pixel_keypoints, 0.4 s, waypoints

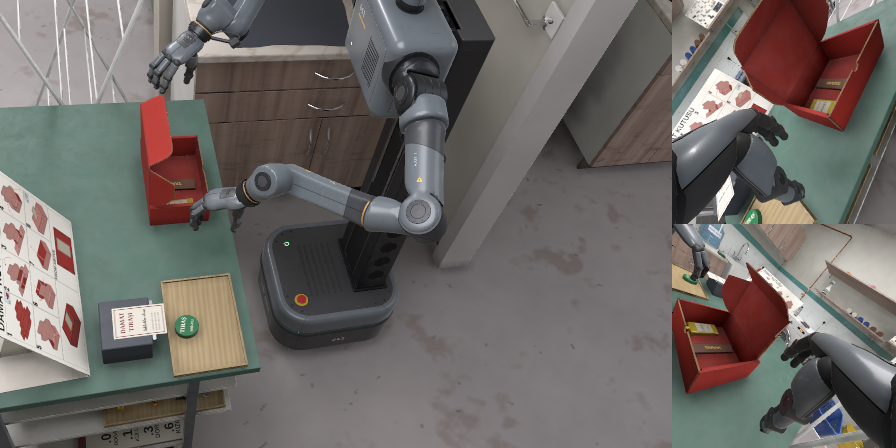R -431 -375 1933, -39 71 58, -54 34 -77, 84, tips 17 -3 124, 28 96 125, 6 97 125, -17 97 121. L -287 -4 1762, -24 69 68, 96 27 6, 68, tips 17 -5 124, 27 -89 125, 6 -91 124, -17 -91 121. Base. Camera 1580, 20 -57 -79

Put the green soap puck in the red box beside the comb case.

R350231500351283498325294502t500500500i500499500m500500500r500500500 L384474473401521485363532468t500502500i500499500m500501500r500501500 B500500500
